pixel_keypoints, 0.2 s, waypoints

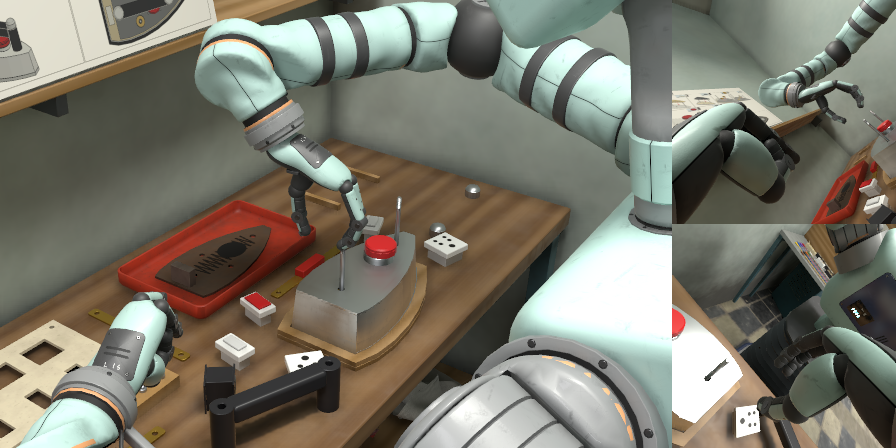R -12 9 977, -2 87 49, 90 23 -37, 36, tips 13 15 104, 20 63 105, 5 64 105. L -147 96 815, 17 6 98, -13 99 -4, 0, tips 18 -37 67, 15 -39 104, 5 -37 62. Base. Camera 650, 3 -87 -49

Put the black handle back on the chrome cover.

R469403451446546460490576446t500499500i500500500m500500499 L284670500t500500500i500499501m500500500
